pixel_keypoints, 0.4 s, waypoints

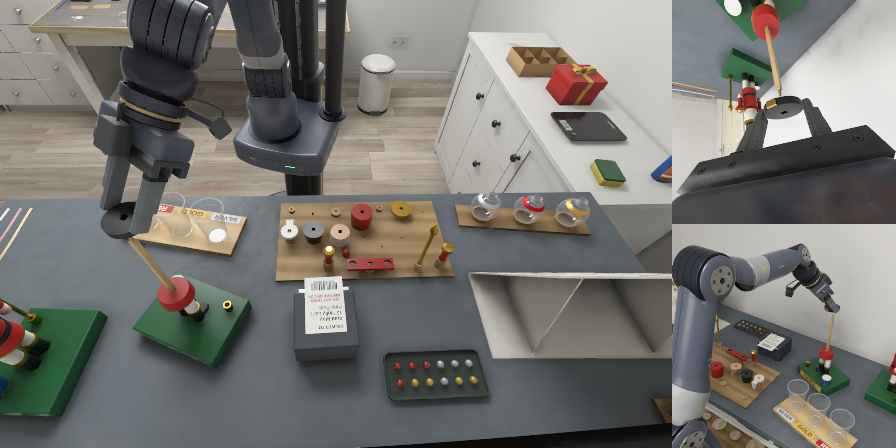R -265 -15 409, -41 87 28, 81 49 -33, 52. Base. Camera 667, 3 -61 -79

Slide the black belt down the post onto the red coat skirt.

R313365521276479516304514523
